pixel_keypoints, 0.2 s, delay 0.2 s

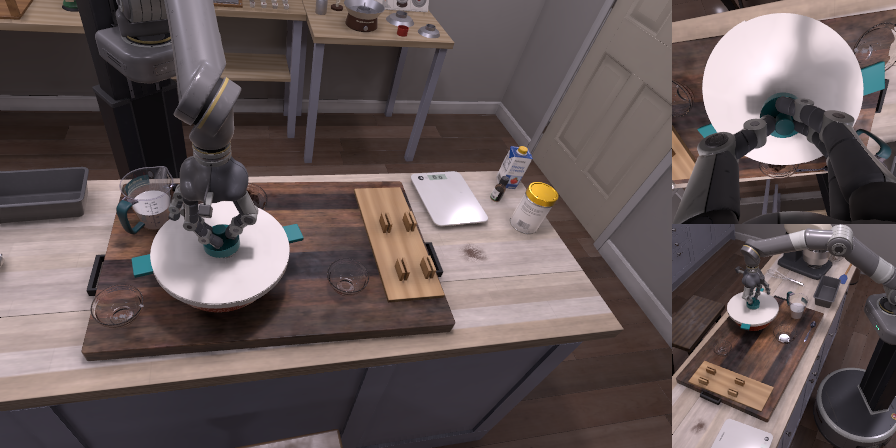R -224 9 851, -13 69 72, -99 -10 -8, 20, tips 0 -22 175, 30 -2 173, 0 21 178, -30 94 176. Base. Camera 852, 12 -69 -72

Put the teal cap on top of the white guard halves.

R380442509391512508377510509t500510496i500500500m500484494r500500500 B500500500
